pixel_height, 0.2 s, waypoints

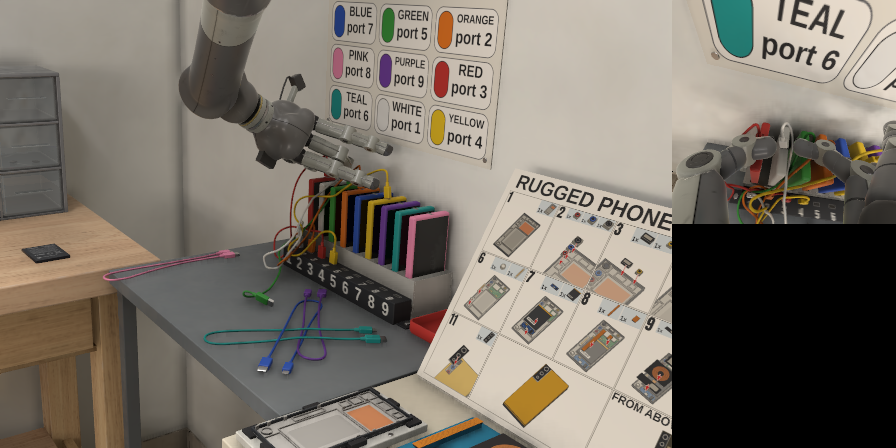R 9 288 1309, 69 54 47, 64 -16 -75, 19, tips 0 -21 158, 30 124 158, 0 21 160, -30 122 159. Base. Camera 473, 1 29 96, 100 -4 0

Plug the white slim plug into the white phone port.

R335162193500504504498t500500501i500501499m500498500r500504497 B500500500
